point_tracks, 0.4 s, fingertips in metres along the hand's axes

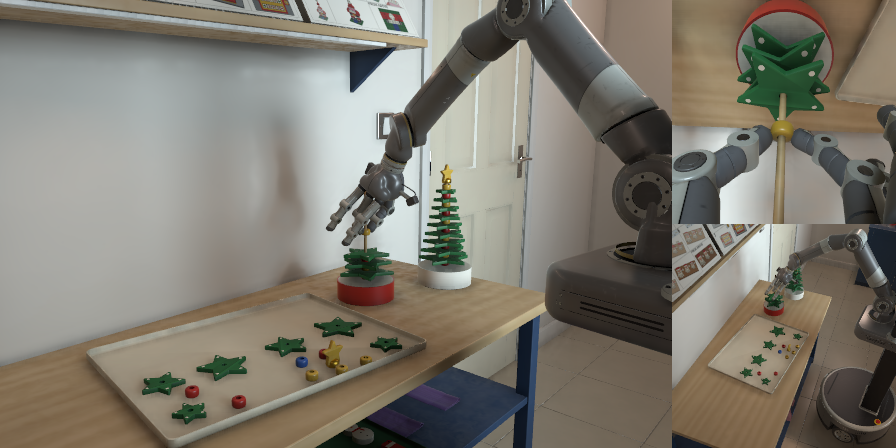R 78 5 1447, -32 81 50, -71 15 -69, 17, tips 0 -24 176, 30 97 175, 0 17 178, -30 97 175. Base. Camera 482, -1 -98 -20
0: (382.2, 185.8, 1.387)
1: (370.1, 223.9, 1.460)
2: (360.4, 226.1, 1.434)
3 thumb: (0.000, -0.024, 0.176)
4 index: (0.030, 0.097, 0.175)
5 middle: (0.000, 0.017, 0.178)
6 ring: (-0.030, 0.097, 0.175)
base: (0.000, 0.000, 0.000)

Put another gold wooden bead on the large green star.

0: (382.4, 202.4, 1.395)
1: (368.4, 239.9, 1.462)
2: (362.6, 241.4, 1.447)
3 thumb: (0.000, -0.014, 0.172)
4 index: (0.030, 0.095, 0.176)
5 middle: (0.000, 0.002, 0.173)
6 ring: (-0.030, 0.095, 0.176)
